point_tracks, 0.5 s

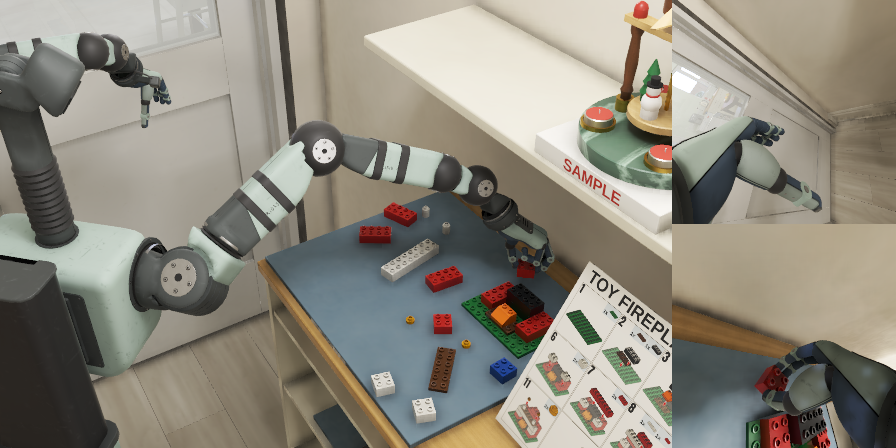R 353 74 1527, 6 80 60, 98 8 -20, 26, tips 13 20 104, 20 59 106, 5 59 105, -9 34 51. L -373 -233 1707, 5 80 60, -28 59 -76, 81, tips 13 10 103, 18 -89 104, 3 -89 105, -11 -90 102. Base. Camera 1063, -5 -79 -61
0: (530.7, 210.4, 1.456)
1: (512.8, 261.8, 1.532)
2: (538.4, 264.0, 1.522)
3: (0.013, 0.020, 0.104)
4: (0.020, 0.059, 0.106)
5: (0.005, 0.059, 0.105)
6: (-0.009, 0.034, 0.051)
10: (143.7, 57.1, 1.635)
11: (143.6, 122.4, 1.669)
12: (165.2, 98.7, 1.745)
13: (0.013, 0.010, 0.103)
14: (0.018, -0.089, 0.104)
15: (0.003, -0.089, 0.105)
16: (-0.011, -0.090, 0.102)
base: (0.000, 0.000, 0.000)

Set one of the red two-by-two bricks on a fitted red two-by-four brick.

0: (516.8, 205.3, 1.409)
1: (503.9, 261.8, 1.477)
2: (519.5, 257.1, 1.485)
3: (0.015, 0.038, 0.099)
4: (0.019, 0.049, 0.103)
5: (0.004, 0.050, 0.102)
6: (-0.009, 0.035, 0.048)
10: (143.2, 57.2, 1.634)
11: (143.1, 122.5, 1.668)
12: (164.8, 98.7, 1.744)
